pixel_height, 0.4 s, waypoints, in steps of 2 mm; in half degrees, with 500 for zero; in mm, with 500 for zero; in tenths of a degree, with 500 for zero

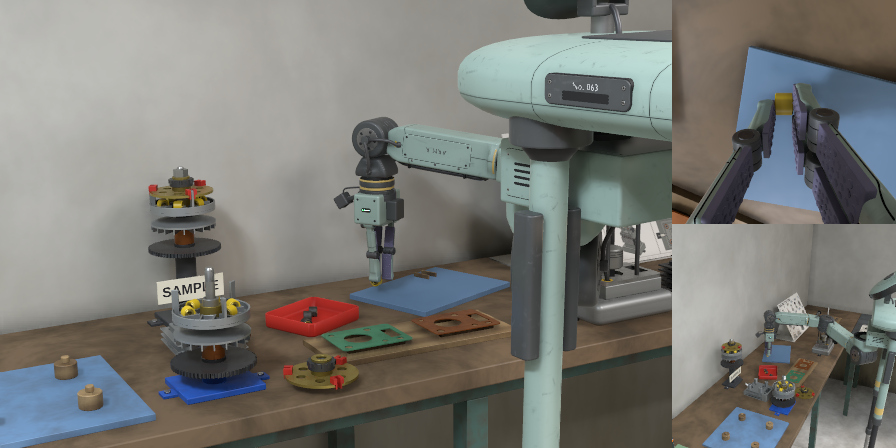R 64 525 1983, -1 100 0, 51 1 86, 13. Base. Camera 1377, -1 21 98, 100 3 0

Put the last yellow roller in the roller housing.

R347231475500530500494 B500500500
